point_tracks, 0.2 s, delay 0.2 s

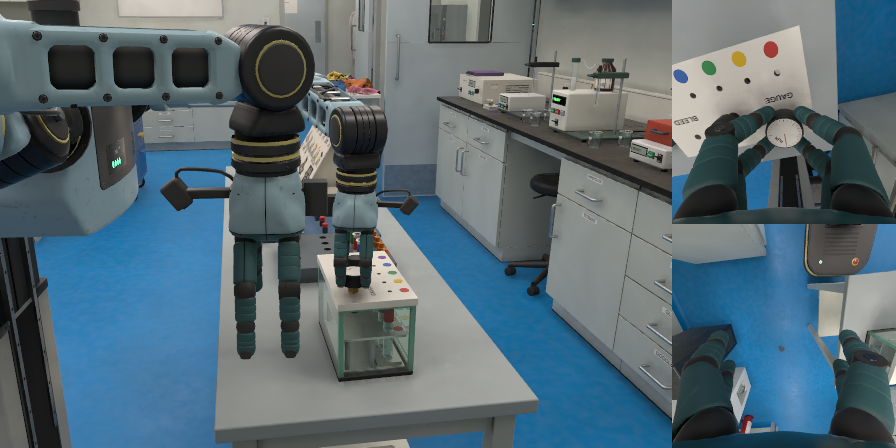R -61 78 588, -1 95 32, -6 -32 95, 112, tips 19 -66 131, 19 66 131, -19 66 131, -19 -66 131. L 27 76 953, -2 95 32, -8 32 -95, 18, tips 19 18 131, 19 -17 131, -19 -16 131, -19 17 131. Base. Camera 540, 0 -95 -32
0: (266.0, 182.7, 0.549)
1: (267.2, 341.1, 0.525)
2: (272.0, 278.0, 0.650)
3: (0.019, -0.066, 0.131)
4: (0.019, 0.066, 0.131)
5: (-0.019, 0.066, 0.131)
6: (-0.019, -0.066, 0.131)
10: (354.9, 196.9, 0.915)
11: (352.2, 277.5, 0.935)
12: (353.5, 267.6, 0.971)
13: (0.019, 0.018, 0.131)
14: (0.019, -0.017, 0.131)
15: (-0.019, -0.016, 0.131)
16: (-0.019, 0.017, 0.131)
base: (0.000, 0.000, 0.000)

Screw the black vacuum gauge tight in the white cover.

0: (265.7, 182.8, 0.549)
1: (267.1, 341.1, 0.525)
2: (271.9, 278.1, 0.650)
10: (354.6, 196.8, 0.915)
11: (345.8, 273.8, 0.947)
12: (359.0, 271.0, 0.959)
13: (0.018, 0.010, 0.128)
14: (0.019, -0.003, 0.126)
15: (-0.019, -0.003, 0.126)
16: (-0.019, 0.002, 0.125)
